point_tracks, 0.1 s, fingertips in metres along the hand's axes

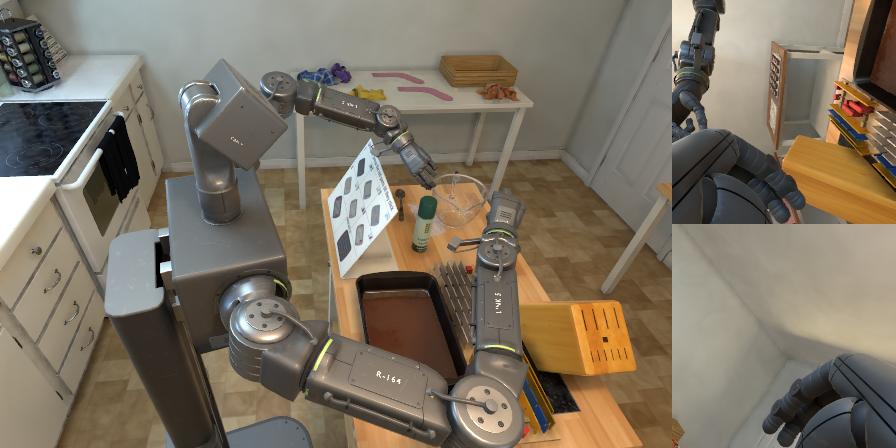R 346 -40 905, 27 -10 96, 27 -95 -17, 9, tips 12 28 104, 20 50 106, 5 50 105, -8 34 56, -18 33 50. L 252 -110 1125, 68 57 46, -8 -57 82, 9, tips 13 -29 104, 20 -50 106, 5 -50 105, -8 -34 55, -18 -33 50. Base. Camera 1894, 3 -77 -64
0: (501.6, 208.2, 0.789)
1: (493.0, 211.0, 0.907)
2: (497.5, 198.2, 0.902)
3 thumb: (0.012, 0.028, 0.104)
4 index: (0.020, 0.050, 0.106)
5 middle: (0.005, 0.050, 0.105)
6 ring: (-0.008, 0.034, 0.056)
7 little: (-0.018, 0.033, 0.050)
10: (401.7, 153.2, 1.069)
11: (427.4, 179.3, 1.136)
12: (430.2, 184.6, 1.113)
13 thumb: (0.013, -0.029, 0.104)
14 index: (0.020, -0.050, 0.106)
15 middle: (0.005, -0.050, 0.105)
16 ring: (-0.008, -0.034, 0.055)
17 little: (-0.018, -0.033, 0.050)
base: (0.000, 0.000, 0.000)

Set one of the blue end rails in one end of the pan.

0: (528.5, 232.4, 0.800)
1: (522.2, 247.3, 0.910)
2: (531.8, 237.4, 0.906)
5 middle: (0.005, 0.051, 0.106)
7 little: (-0.018, 0.033, 0.049)
16 ring: (-0.008, -0.034, 0.056)
17 little: (-0.018, -0.033, 0.051)
